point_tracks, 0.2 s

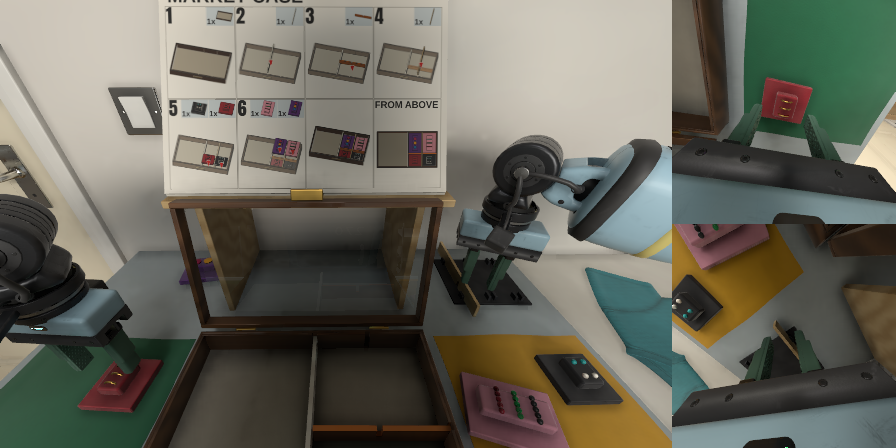R 255 98 441, -1 85 52, -92 -21 33, 31. L -322 191 344, -1 85 53, -100 -3 4, 60. Base. Head 0 32. Camera 414, 0 -85 -53
0: (502.4, 220.0, 0.378)
1: (493.9, 281.7, 0.432)
2: (462.4, 273.6, 0.449)
10: (52.7, 301.1, 0.281)
11: (76.8, 358.2, 0.346)
12: (131.9, 361.1, 0.343)
base: (0.000, 0.000, 0.000)
head: (0.000, 0.560)

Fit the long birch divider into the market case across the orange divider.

0: (489.4, 205.9, 0.420)
1: (482.8, 261.4, 0.480)
2: (455.1, 258.0, 0.489)
10: (52.8, 301.2, 0.281)
11: (76.7, 358.2, 0.346)
12: (131.9, 361.1, 0.343)
head: (-0.001, 0.561)
